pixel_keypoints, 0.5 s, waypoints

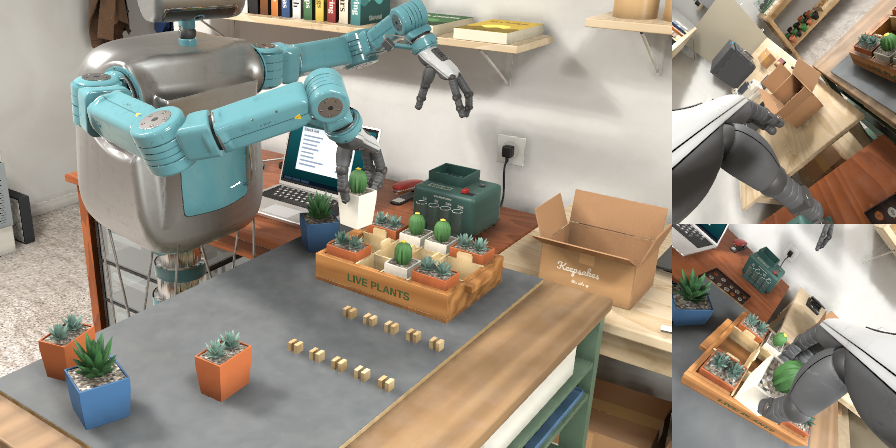R 40 -59 1444, -2 93 37, 67 -27 69, 45, tips 15 15 124, 21 75 126, 4 75 126. L 241 -266 1834, 0 93 37, -80 -23 56, 96, tips 15 12 123, 21 -106 124, 4 -106 125. Base. Camera 695, 1 -93 -37

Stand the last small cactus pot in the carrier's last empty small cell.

R543365518533465520549453514t501514498i500492499m500494499 L606248500582321500625332500 B500500500
